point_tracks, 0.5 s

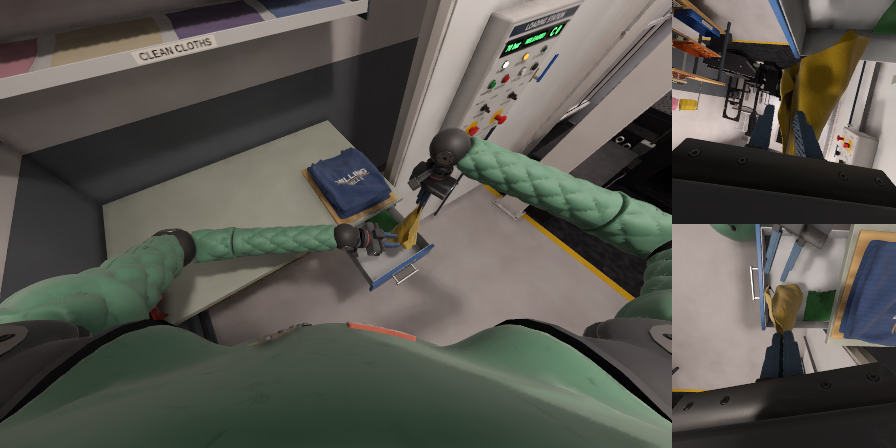R 270 -73 710, 0 52 85, -73 -58 36, 2. L 216 61 825, 90 9 42, -16 -84 52, 26. Base. Head 0 58. Camera 1665, 0 -52 -85
0: (434.3, 173.1, 0.608)
1: (423.2, 201.9, 0.706)
2: (417.2, 198.1, 0.714)
10: (366.1, 237.5, 0.775)
11: (391.8, 234.3, 0.837)
12: (395.4, 245.2, 0.813)
base: (0.000, 0.000, 0.000)
head: (-0.002, 1.013)

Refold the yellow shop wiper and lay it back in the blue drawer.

0: (434.4, 173.0, 0.608)
1: (423.3, 201.9, 0.706)
2: (417.1, 198.0, 0.714)
10: (367.5, 237.6, 0.776)
11: (393.2, 234.7, 0.838)
12: (396.6, 244.9, 0.816)
head: (-0.003, 1.010)
